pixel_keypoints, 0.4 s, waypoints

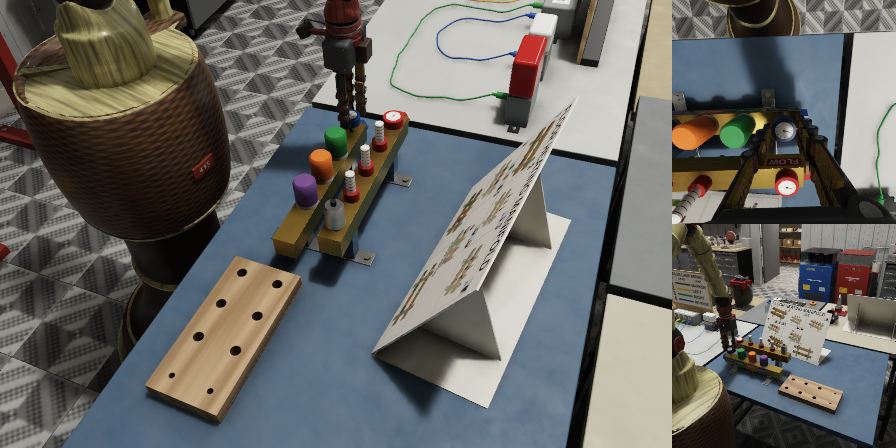R 27 -221 1217, 8 67 73, 39 -70 60, 38. Base. Camera 859, -8 -68 -73

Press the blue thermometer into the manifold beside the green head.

R509260507511343516515334497 B500501500
